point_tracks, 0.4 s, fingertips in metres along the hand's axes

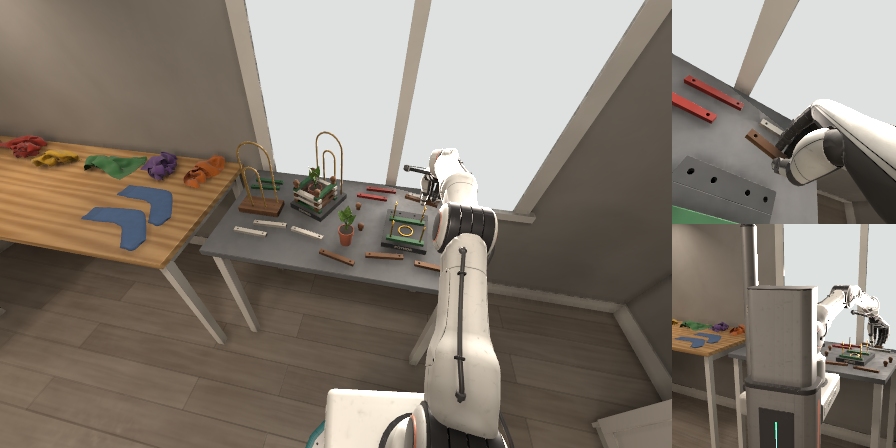R 374 -107 1131, 0 71 70, 35 -66 67, 12, tips 22 50 176, 30 84 178, 5 83 178, -18 79 173, -39 81 155. Base. Camera 792, 0 -71 -70
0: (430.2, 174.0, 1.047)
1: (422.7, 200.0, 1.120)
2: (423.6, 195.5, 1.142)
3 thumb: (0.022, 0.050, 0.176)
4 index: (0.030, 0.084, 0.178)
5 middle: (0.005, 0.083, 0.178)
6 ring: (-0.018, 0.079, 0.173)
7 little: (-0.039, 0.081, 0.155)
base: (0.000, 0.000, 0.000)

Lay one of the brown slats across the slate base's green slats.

0: (435.2, 161.6, 0.964)
1: (426.3, 189.7, 1.042)
2: (428.6, 187.4, 1.053)
3 thumb: (0.023, 0.071, 0.169)
4 index: (0.029, 0.072, 0.175)
5 middle: (0.006, 0.078, 0.176)
6 ring: (-0.018, 0.077, 0.172)
